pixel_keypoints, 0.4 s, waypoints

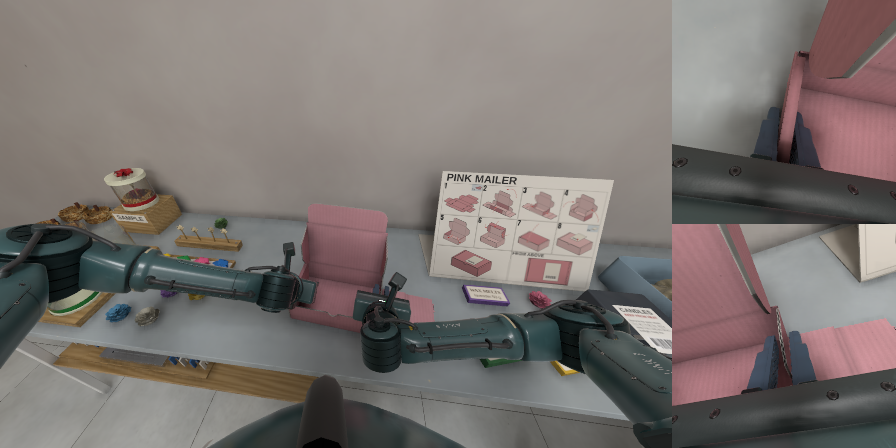R 114 167 562, 21 -13 97, 97 14 -19, 14. L -93 167 607, 8 23 97, 97 19 -12, 12. Base. Camera 526, 0 -79 -61

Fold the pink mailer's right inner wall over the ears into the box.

R560612416550593434559595439 L454598509470593510461590507 B500500500
